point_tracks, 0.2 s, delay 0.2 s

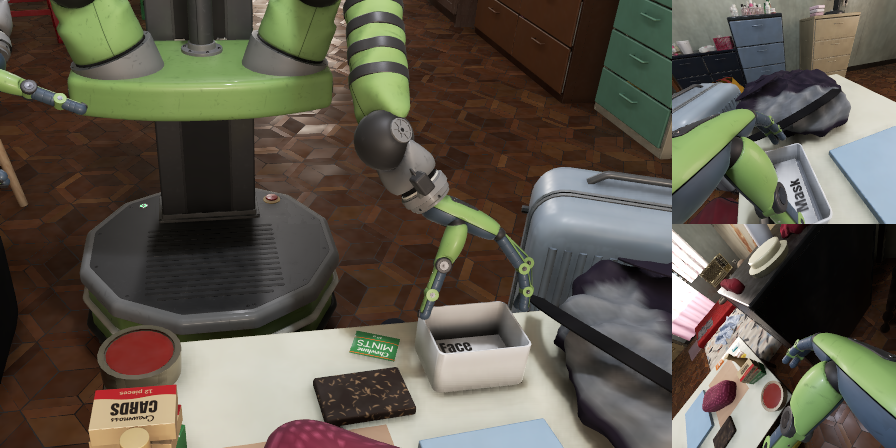R -389 -110 937, 77 63 -3, -59 70 -41, 118, tips 15 -28 141, 23 110 144, 6 110 144. L 183 109 947, 6 99 11, -98 8 -18, 118, tips 15 27 141, 23 -109 144, 6 -109 144. Camera 679, 5 -86 -51
0: (-30.2, 82.4, 0.941)
1: (77.6, 106.4, 0.966)
2: (-2.0, 174.7, 0.909)
3: (0.015, -0.028, 0.141)
4: (0.023, 0.110, 0.144)
5: (0.006, 0.110, 0.144)
10: (469.4, 215.1, 0.934)
11: (422.9, 310.0, 0.935)
12: (521.2, 299.8, 0.960)
13: (0.015, 0.027, 0.141)
14: (0.023, -0.109, 0.144)
15: (0.006, -0.109, 0.144)

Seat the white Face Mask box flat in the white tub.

0: (-30.3, 82.4, 0.941)
1: (77.5, 106.5, 0.966)
2: (-2.2, 174.7, 0.909)
10: (454.7, 159.9, 0.924)
11: (407.7, 255.9, 0.925)
12: (507.4, 247.0, 0.950)
